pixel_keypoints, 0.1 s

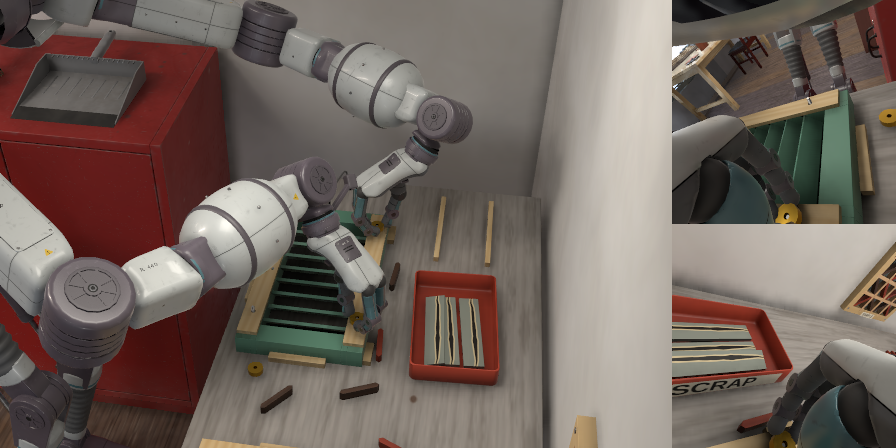R 39 156 1562, 1 78 62, 63 48 -61, 15, tips 17 38 152, 34 70 153, 8 75 154. L 83 -3 1760, 0 78 62, 93 -22 28, 14, tips 25 -39 153, 34 -76 156, 8 -70 154. Base. Camera 1167, -1 -78 -63

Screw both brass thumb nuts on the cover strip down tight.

R522555499518628497525638502t516525492i498491497m500488495 L543421500546494499536496502t490477491i497517494m501506496 B500500500
